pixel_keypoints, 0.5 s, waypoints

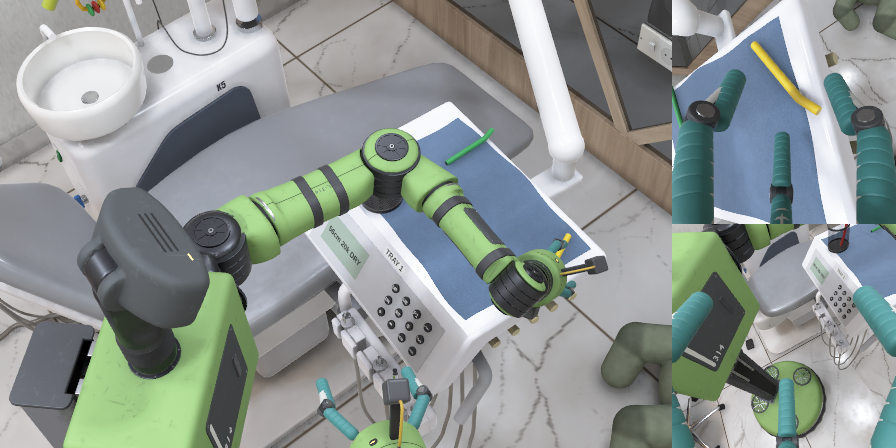R 32 200 1135, -23 -47 85, 85 -52 -6, 102. L 360 71 1604, 44 -10 89, 62 76 -22, 64. Camera 2446, -10 -60 -80

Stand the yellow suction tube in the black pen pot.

R553855500 L700581501734594501701534500
